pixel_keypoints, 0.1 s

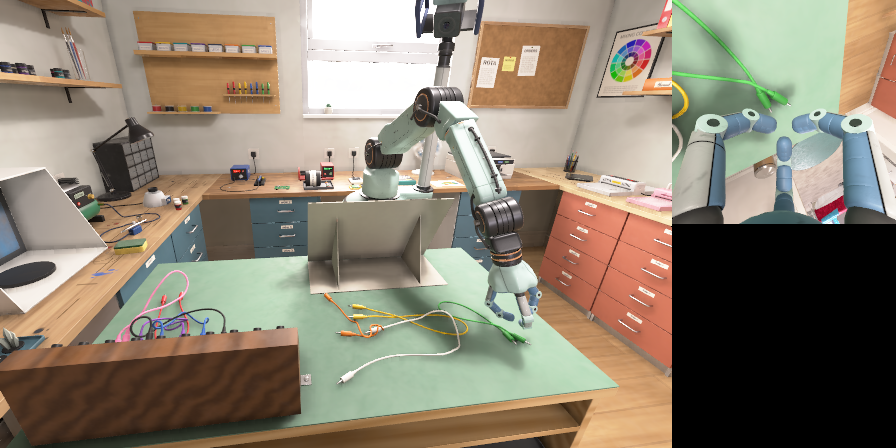R 419 221 687, 30 94 18, 72 -10 -69, 20, tips 0 -18 133, 16 9 133, -16 9 133. Base. Camera 1339, 1 -93 -38

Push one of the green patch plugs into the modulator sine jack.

R666578502672641511692650490t500500500i500500501m500500500 B500500500
